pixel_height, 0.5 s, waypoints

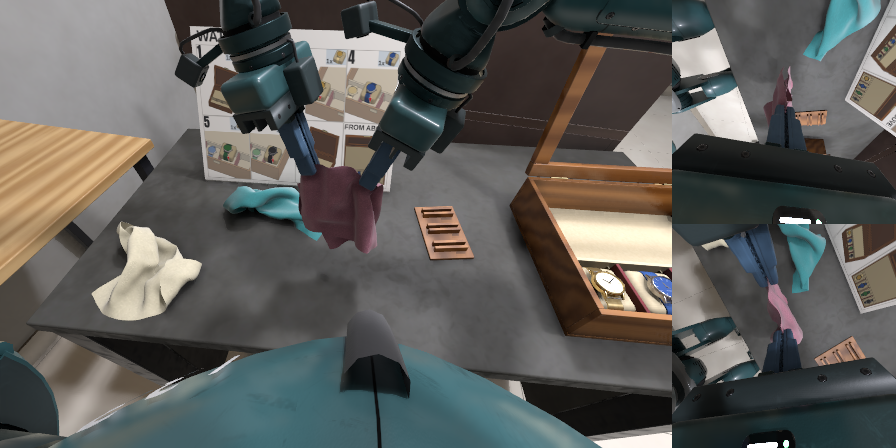R 43 222 273, -33 94 12, 34 0 94, 2. L -36 221 297, 28 96 -10, 34 0 94, 2. Base. Head 6 49. Camera 428, 0 75 66, 100 0 0

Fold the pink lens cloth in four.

R378166212500483499498 L308159212500483500502 B500500500 E500500
